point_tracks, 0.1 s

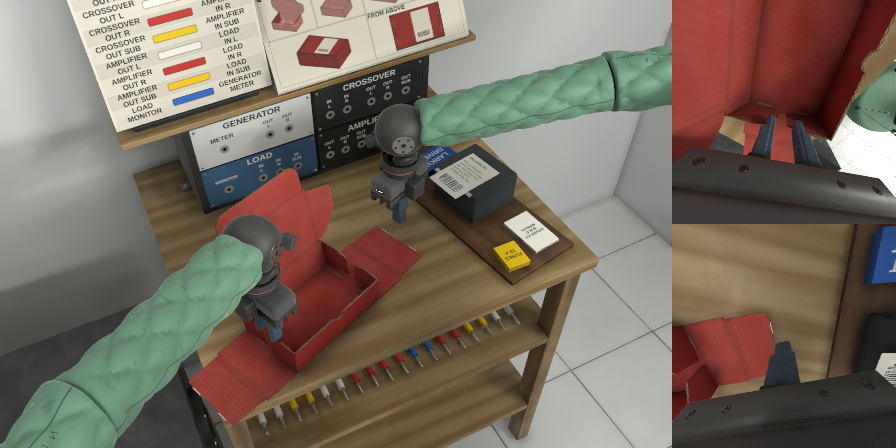R 121 -16 1270, 6 69 73, 68 -56 48, 0. L -111 170 1088, 4 68 73, 73 48 -48, 24. Base. Camera 968, -6 -69 -73
0: (399.1, 168.0, 1.183)
1: (395.0, 217.5, 1.265)
2: (401.6, 211.7, 1.275)
10: (258.2, 282.0, 1.000)
11: (276.8, 334.1, 1.078)
12: (258.4, 319.3, 1.099)
base: (0.000, 0.000, 0.000)

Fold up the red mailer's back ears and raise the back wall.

0: (398.7, 168.0, 1.183)
1: (394.7, 217.5, 1.265)
2: (401.3, 211.7, 1.275)
10: (254.1, 283.8, 1.015)
11: (278.0, 338.8, 1.083)
12: (259.8, 324.8, 1.109)
